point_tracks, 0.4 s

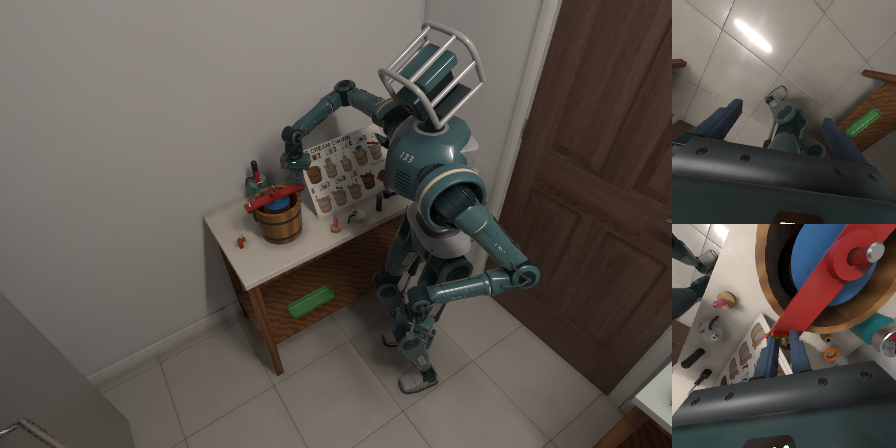R -152 -174 1635, 5 73 68, -99 -6 13, 16. L 249 370 1332, 2 72 69, -83 -37 41, 110. Base. Camera 1939, -6 -73 -68
0: (293.9, 154.9, 1.553)
1: (301.8, 180.2, 1.632)
2: (293.0, 179.8, 1.637)
10: (414.5, 314.4, 1.250)
11: (392.8, 325.8, 1.359)
12: (428.7, 344.7, 1.306)
base: (0.000, 0.000, 0.000)

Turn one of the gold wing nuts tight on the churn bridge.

0: (293.6, 154.4, 1.552)
1: (304.0, 179.8, 1.631)
2: (290.3, 179.4, 1.637)
